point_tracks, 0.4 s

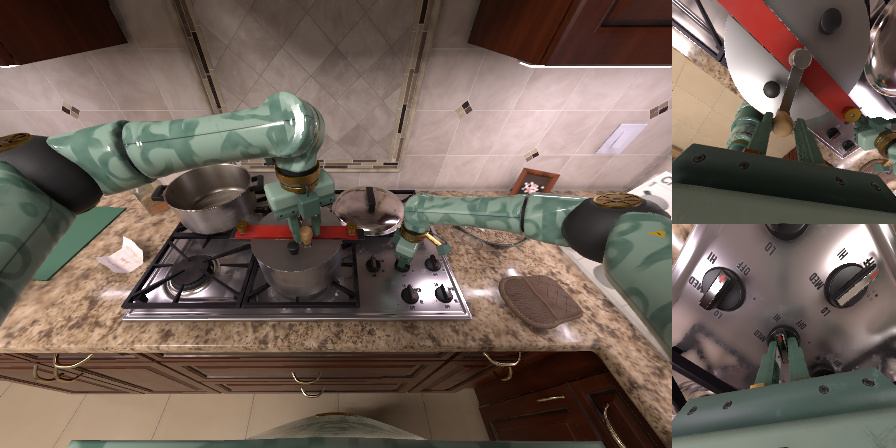R 203 113 680, -1 71 71, -51 60 -61, 13. L -61 16 457, 0 71 70, 88 -33 33, 31. Base. Head 0 45. Camera 596, 0 -71 -71
0: (411.5, 233.6, 0.595)
1: (403.5, 256.6, 0.690)
2: (400.0, 264.2, 0.670)
10: (298.6, 181.2, 0.373)
11: (316.7, 226.6, 0.465)
12: (293.4, 235.1, 0.448)
base: (0.000, 0.000, 0.000)
head: (0.001, 0.784)

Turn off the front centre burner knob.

0: (412.4, 233.1, 0.596)
1: (403.7, 257.5, 0.687)
2: (401.5, 262.1, 0.675)
10: (324.1, 164.9, 0.410)
11: (328.7, 206.1, 0.512)
12: (322.8, 221.3, 0.477)
